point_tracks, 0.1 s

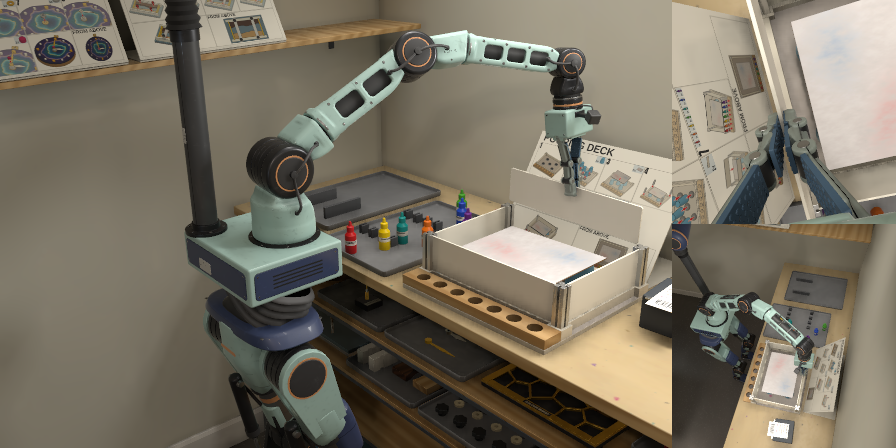R 538 -84 1708, 14 96 26, -79 26 -56, 3. Base. Camera 1647, -4 -93 -37
0: (568.5, 134.2, 1.677)
1: (574.5, 185.0, 1.714)
2: (568.3, 187.4, 1.701)
base: (0.000, 0.000, 0.000)

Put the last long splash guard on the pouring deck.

0: (568.2, 136.5, 1.678)
1: (573.7, 187.4, 1.715)
2: (568.4, 189.5, 1.703)
